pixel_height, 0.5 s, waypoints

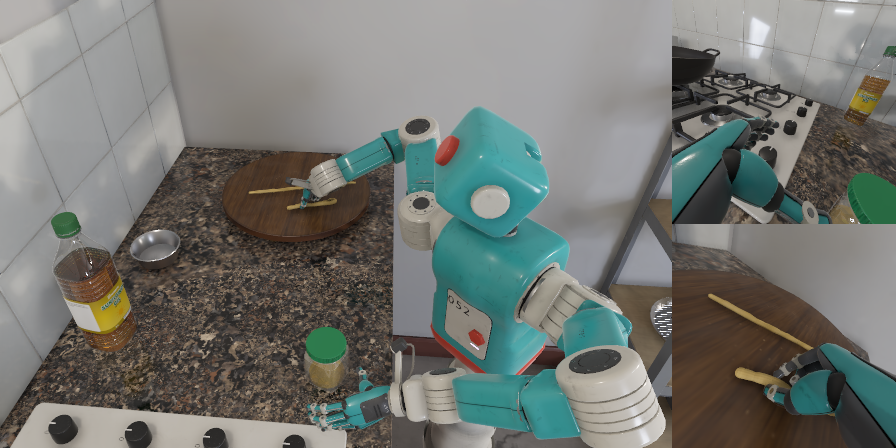R -82 697 961, -41 91 2, 5 0 100, 1, tips 10 23 82, 10 40 83, 4 29 49, -6 26 44, -14 25 40. L -6 638 425, -60 44 67, 74 0 67, 63, tips 10 16 77, 14 -78 77, 3 -79 78, -9 -79 75, -18 -76 62. Camera 748, 0 62 78, 100 1 0

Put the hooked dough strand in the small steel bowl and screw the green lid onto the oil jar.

R299182110507489502499t500506498i501495498m500500497r500500497l501500497 L334388110t500500500m500500500r500500500l500499499
